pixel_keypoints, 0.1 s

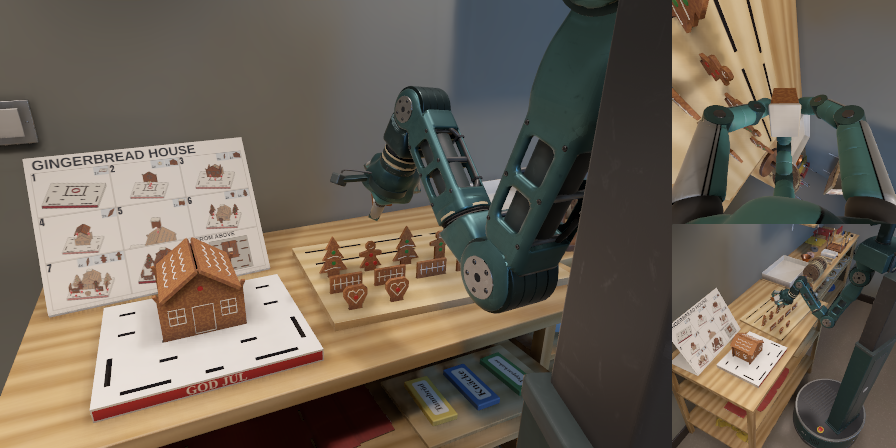R 94 -54 883, -1 22 98, 44 -88 20, 28, tips 0 -22 152, 21 12 152, -19 11 152. Base. Camera 448, -2 -93 -36

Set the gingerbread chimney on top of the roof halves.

R540422503523457505525433501t500510496i489492494m510494495 B500500500
